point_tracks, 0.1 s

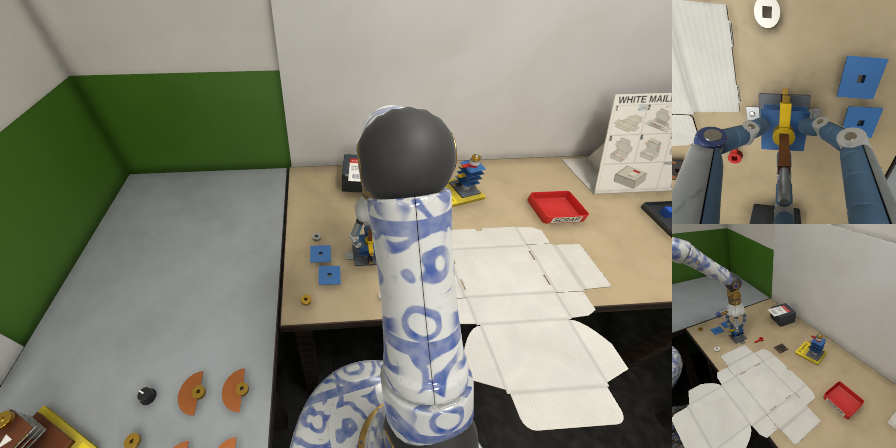R 87 37 813, 0 69 73, -91 -30 28, 39, tips 0 -29 146, 24 14 146, -23 13 146. Base. Head -15 47. Camera 691, 0 -68 -73
0: (372.9, 203.3, 0.726)
1: (379.7, 241.0, 0.805)
2: (358.1, 233.8, 0.821)
3: (0.000, -0.029, 0.146)
4: (0.024, 0.014, 0.146)
5: (-0.023, 0.013, 0.146)
base: (0.000, 0.000, 0.000)
head: (-0.258, 0.822)

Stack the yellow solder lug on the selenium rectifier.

0: (372.9, 203.3, 0.726)
1: (377.3, 240.2, 0.807)
2: (360.5, 234.7, 0.819)
3: (0.000, -0.024, 0.145)
4: (0.016, 0.010, 0.144)
5: (-0.016, 0.010, 0.144)
